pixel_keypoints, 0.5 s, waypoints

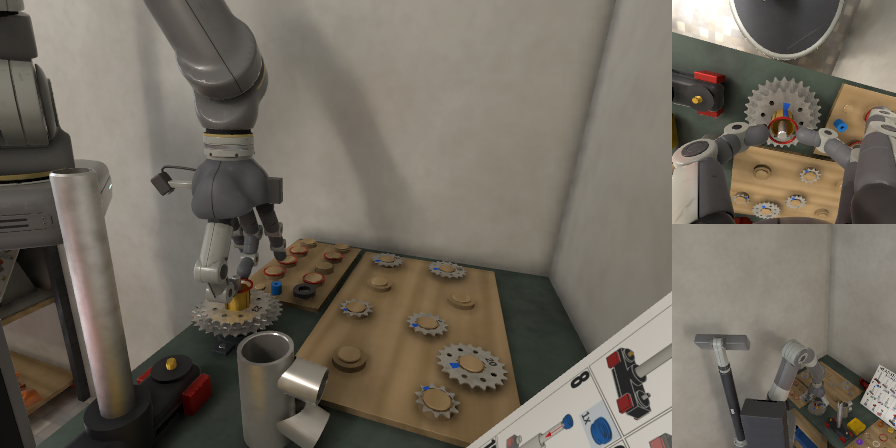R -137 83 501, -3 95 32, 13 -31 94, 32, tips 0 -30 158, 30 115 166, 0 25 160, -30 111 168. Camera 320, 4 -95 -31

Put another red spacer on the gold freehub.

R397469499395603516405583488t500502499i500501498m500496499r500500500
